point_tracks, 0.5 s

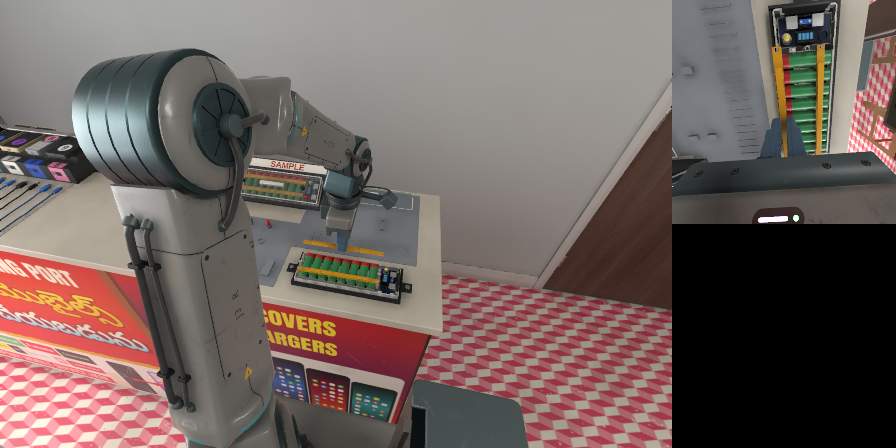R 14 43 715, -1 74 68, -21 66 -72, 7. Base. Head -77 42. Camera 583, 0 -74 -68
0: (343.1, 199.8, 0.634)
1: (342.8, 238.3, 0.725)
2: (340.3, 246.9, 0.706)
base: (0.000, 0.000, 0.000)
head: (-1.351, 0.742)

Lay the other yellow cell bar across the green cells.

0: (341.6, 210.1, 0.629)
1: (341.1, 248.9, 0.717)
2: (339.2, 255.5, 0.703)
